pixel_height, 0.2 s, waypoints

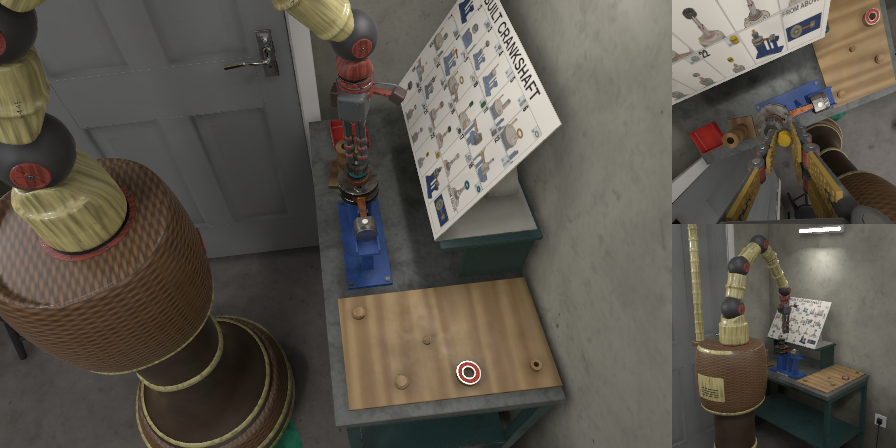R -9 786 735, -1 100 0, -25 0 -97, 21. Base. Camera 1096, -6 82 57, 100 7 0

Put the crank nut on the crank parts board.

R367169307500518500494 B500500500
